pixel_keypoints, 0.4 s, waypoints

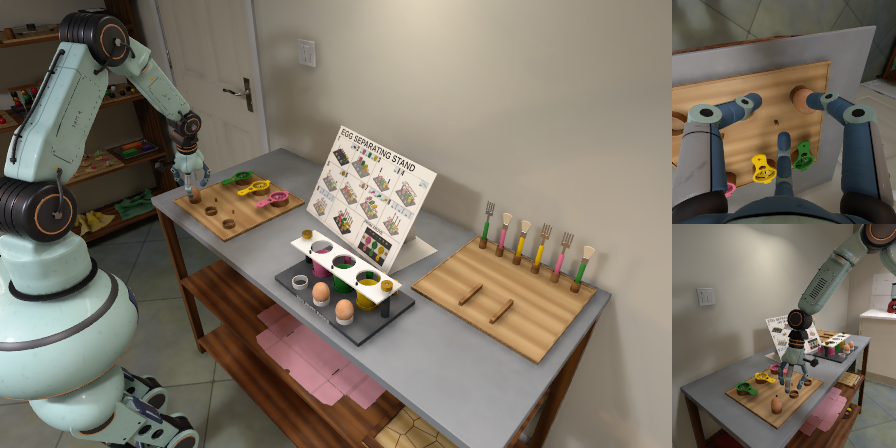R -473 -124 1430, -14 69 71, -12 -72 68, 58, tips 0 -37 147, 32 19 147, -32 19 147. Base. Camera 1596, -2 -83 -55

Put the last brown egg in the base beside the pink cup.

R352391536355444534355423532t500500500i500500500m500500500 B500500500
